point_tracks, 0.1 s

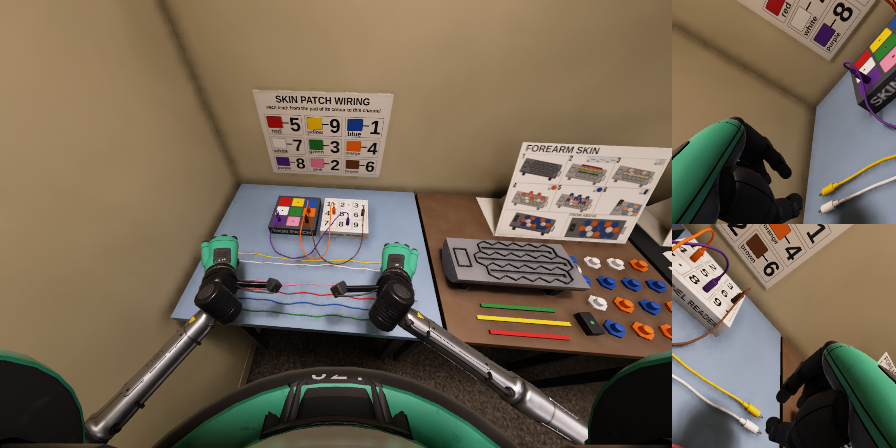R 151 108 578, 32 37 87, 13 -93 34, 7, tips 15 31 124, 15 63 126, 7 43 74, -10 41 66, -21 39 60. L -287 81 599, -43 21 88, 8 98 -20, 7, tips 15 -31 124, 15 -63 125, 7 -43 74, -10 -40 66, -21 -39 60. Base. Head 0 49. Camera 618, 0 -64 -77
0: (388.6, 253.5, 0.473)
1: (393.4, 270.2, 0.573)
2: (393.9, 259.8, 0.582)
3: (0.015, 0.031, 0.124)
4: (0.015, 0.063, 0.126)
5: (0.007, 0.043, 0.074)
6: (-0.010, 0.041, 0.066)
7: (-0.021, 0.039, 0.060)
10: (228.0, 248.1, 0.494)
11: (227.5, 258.4, 0.597)
12: (227.6, 248.2, 0.602)
13: (0.015, -0.031, 0.124)
14: (0.015, -0.063, 0.125)
15: (0.007, -0.043, 0.074)
16: (-0.010, -0.040, 0.066)
17: (-0.021, -0.039, 0.060)
base: (0.000, 0.000, 0.000)
head: (0.002, 0.849)

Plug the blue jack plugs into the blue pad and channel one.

0: (381.2, 264.2, 0.481)
1: (399.7, 283.1, 0.563)
2: (399.3, 272.4, 0.575)
5: (0.006, 0.043, 0.074)
6: (-0.010, 0.041, 0.065)
10: (230.8, 254.8, 0.503)
11: (218.2, 268.8, 0.587)
12: (220.2, 258.4, 0.598)
16: (-0.010, -0.041, 0.065)
head: (0.001, 0.848)
